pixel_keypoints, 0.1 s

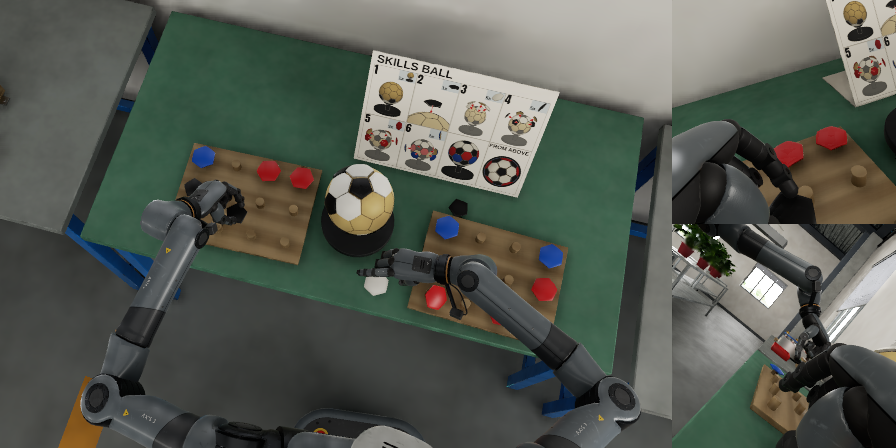R 105 114 1506, -53 16 83, -82 -33 -46, 68, tips 17 -12 122, 28 100 125, 6 44 75, -13 40 66. L -230 -30 1518, 40 37 84, -21 93 -31, 12, tips 16 -27 123, 25 -65 125, 6 -45 63, -14 -42 56. Base. Camera 2334, 0 -33 -95

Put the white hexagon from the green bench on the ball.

R578563498558581496533567503t500515502i499491500m500500501r500500500 L369446500398485501399472499t502493498i499508498m500500500r500500500 B500500500
